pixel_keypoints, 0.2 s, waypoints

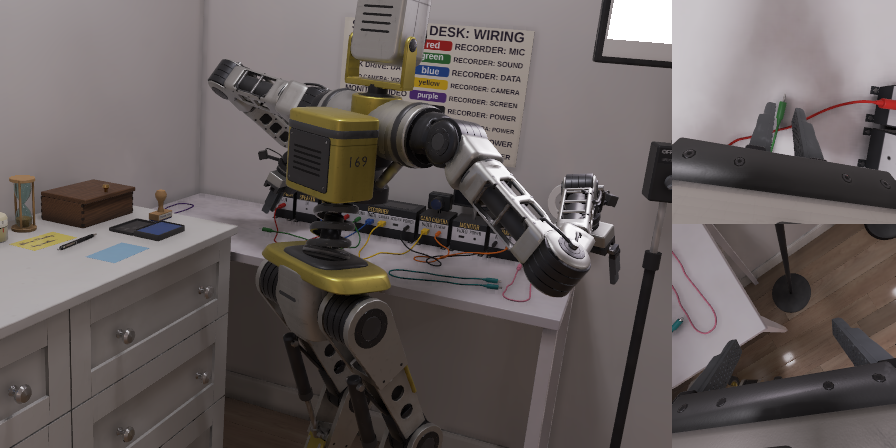R 527 95 1560, 25 78 57, 73 23 -64, 110. L -192 -47 2134, -44 80 41, 46 -20 87, 22. Base. Camera 1346, 8 -96 -26

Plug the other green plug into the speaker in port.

L449424500437473500429477500 B500500500
